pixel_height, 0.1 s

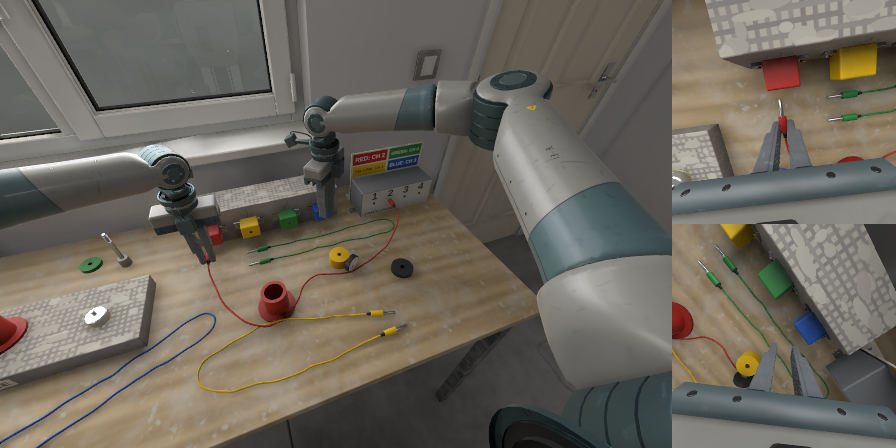R -25 489 587, 0 100 0, 43 0 90, 24. L -324 531 451, 0 100 0, 94 0 34, 12. Base. Camera 591, 0 68 73, 100 0 0

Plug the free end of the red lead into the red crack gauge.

R326209102 L207256061500500500488 B500500500
